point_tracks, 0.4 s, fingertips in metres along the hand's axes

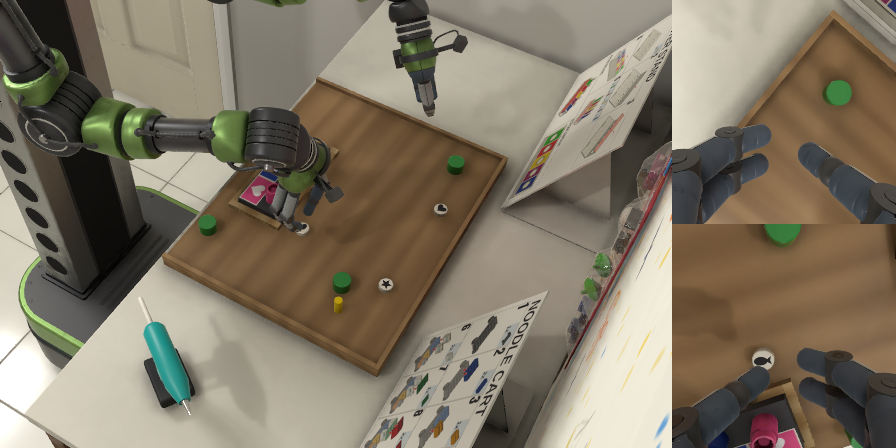R -59 -17 1389, -8 64 77, -69 52 -50, 19, tips 0 -19 146, 12 18 147, -12 17 146. L 167 -222 1514, 22 57 79, 8 80 -60, 19, tips 0 19 146, 12 -18 147, -12 -18 146. Base. Camera 1201, 3 -60 -80
0: (303.2, 163.2, 1.296)
1: (308.0, 207.0, 1.398)
2: (291.3, 219.2, 1.379)
3 thumb: (0.000, -0.019, 0.146)
4 index: (0.012, 0.018, 0.147)
5 middle: (-0.012, 0.017, 0.146)
10: (417.2, 52.0, 1.419)
11: (428.5, 108.1, 1.503)
12: (425.3, 92.7, 1.526)
13 thumb: (0.000, 0.019, 0.146)
14 index: (0.012, -0.018, 0.147)
15 middle: (-0.012, -0.018, 0.146)
base: (0.000, 0.000, 0.000)

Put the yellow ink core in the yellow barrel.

0: (332.7, 215.6, 1.251)
1: (336.1, 256.3, 1.353)
2: (319.6, 270.1, 1.334)
4 index: (0.012, 0.017, 0.147)
10: (417.0, 51.8, 1.420)
11: (428.3, 108.0, 1.503)
12: (425.1, 92.4, 1.526)
14 index: (0.012, -0.018, 0.146)
